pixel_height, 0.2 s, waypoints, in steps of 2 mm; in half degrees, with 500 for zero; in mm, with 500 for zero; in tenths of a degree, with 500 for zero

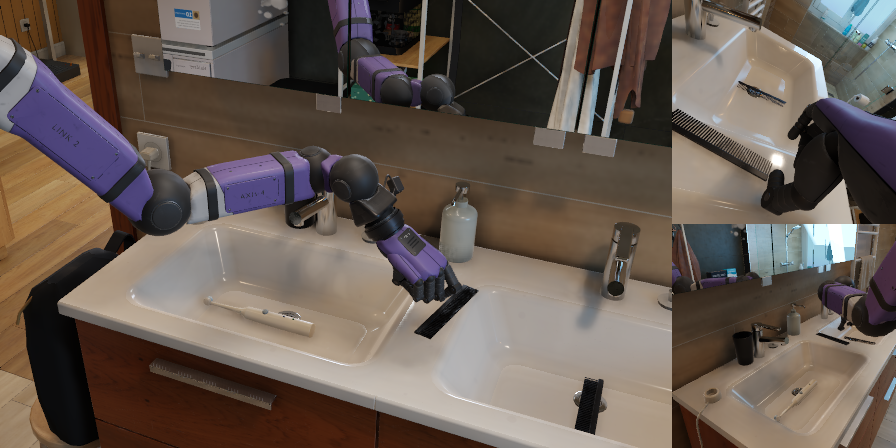R 153 692 1001, 10 99 13, 80 0 -60, 23, tips 16 18 106, 16 77 105, 6 36 86, -9 31 78, -18 32 70. Base. Camera 1626, 0 49 87, 100 -1 0

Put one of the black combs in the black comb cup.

R425298466500500500499t500501500i500500500m500500501r500500499l501500500
